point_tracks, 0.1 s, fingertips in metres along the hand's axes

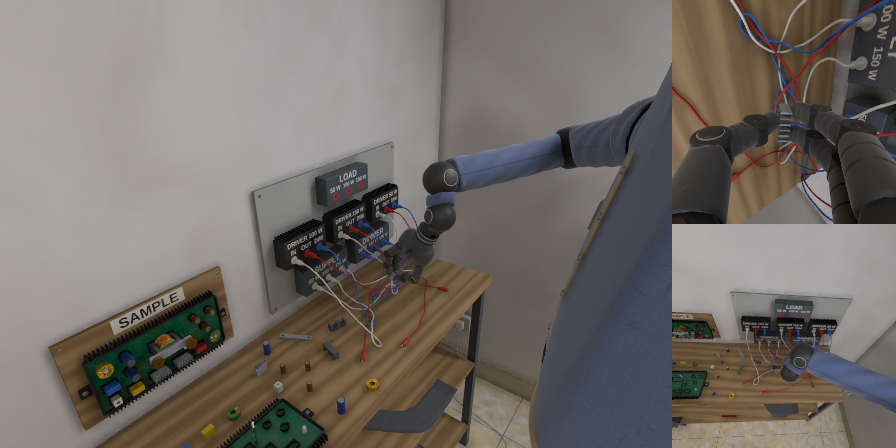R 184 145 1192, -29 62 73, -58 -72 38, 8, tips 0 -16 176, 15 15 178, -15 14 178. Base. Camera 750, -6 -91 -40
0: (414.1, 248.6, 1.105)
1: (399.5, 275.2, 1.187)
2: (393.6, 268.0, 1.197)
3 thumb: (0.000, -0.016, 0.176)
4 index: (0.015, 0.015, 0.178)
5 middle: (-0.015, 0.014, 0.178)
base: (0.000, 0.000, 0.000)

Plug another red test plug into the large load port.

0: (411.2, 248.4, 1.107)
1: (395.8, 273.5, 1.192)
2: (391.6, 268.3, 1.199)
3 thumb: (0.000, -0.008, 0.173)
4 index: (0.015, 0.010, 0.176)
5 middle: (-0.015, 0.009, 0.176)
base: (0.000, 0.000, 0.001)
